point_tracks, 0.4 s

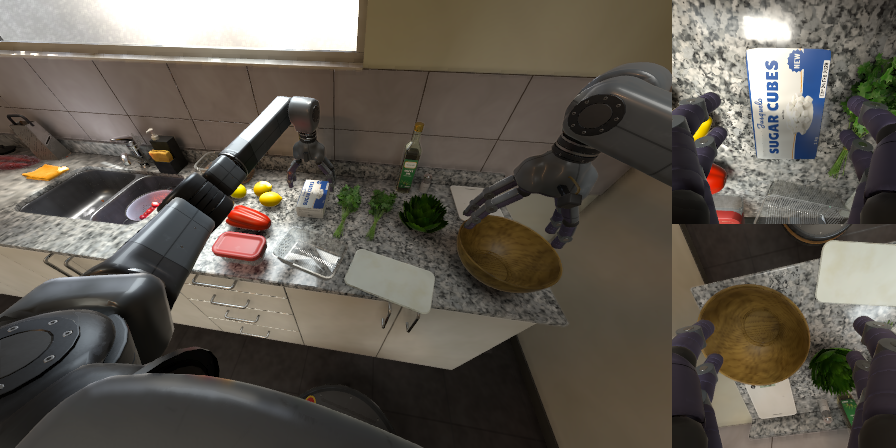R 399 4 510, 0 68 73, -95 -23 22, 151, tips 22 -87 176, 22 87 176, -22 87 176, -22 -87 176. L -93 -163 882, 0 68 73, 99 10 -10, 142, tips 22 80 176, 22 -80 176, -22 -80 176, -22 80 176. Camera 627, 0 -68 -73
0: (546.6, 181.3, 0.422)
1: (554.0, 233.7, 0.491)
2: (469.6, 216.0, 0.528)
3: (0.022, -0.087, 0.176)
4: (0.022, 0.087, 0.176)
5: (-0.022, 0.087, 0.176)
6: (-0.022, -0.087, 0.176)
10: (308.6, 154.0, 0.794)
11: (331.6, 183.4, 0.874)
12: (291.4, 180.0, 0.889)
13: (0.022, 0.080, 0.176)
14: (0.022, -0.080, 0.176)
15: (-0.022, -0.080, 0.176)
16: (-0.022, 0.080, 0.176)

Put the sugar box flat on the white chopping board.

0: (546.4, 181.2, 0.422)
1: (553.8, 233.7, 0.491)
2: (469.5, 216.0, 0.529)
10: (310.6, 164.3, 0.820)
11: (331.2, 191.7, 0.901)
12: (295.2, 188.7, 0.914)
13: (0.022, 0.076, 0.176)
14: (0.022, -0.073, 0.176)
15: (-0.022, -0.073, 0.176)
16: (-0.022, 0.072, 0.176)
